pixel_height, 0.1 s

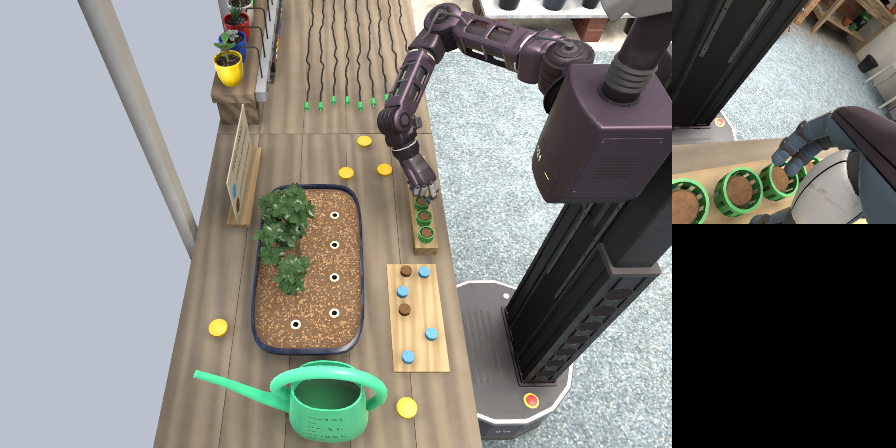R 205 963 815, 0 100 0, 67 0 -74, 40, tips 13 13 105, 20 65 105, 5 66 106, -8 34 55, -18 33 50. Base. Camera 1060, 0 80 60, 100 1 0

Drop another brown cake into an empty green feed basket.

R416207096500507500501t500500500i500500500m500500500r500500500l500500500 B500500500
